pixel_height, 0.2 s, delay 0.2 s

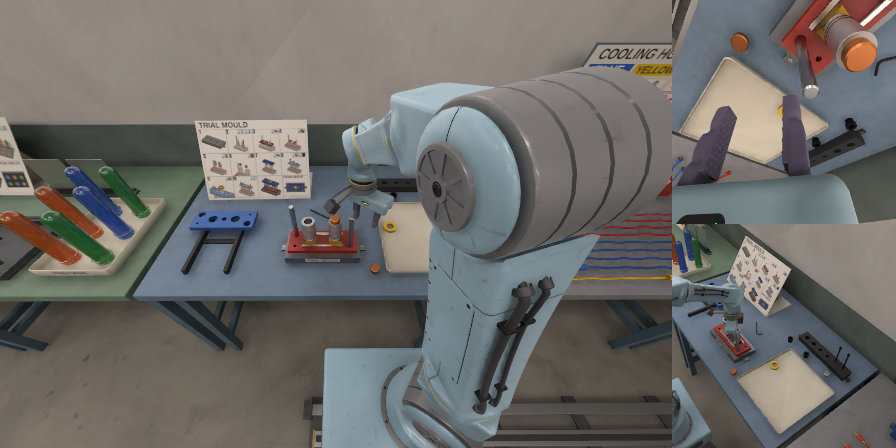R 59 412 417, 0 100 0, -81 0 59, 44. Base. Head 0 47. Camera 616, 0 73 68, 100 0 0

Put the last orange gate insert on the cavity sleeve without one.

R371242117500540500500 E499500
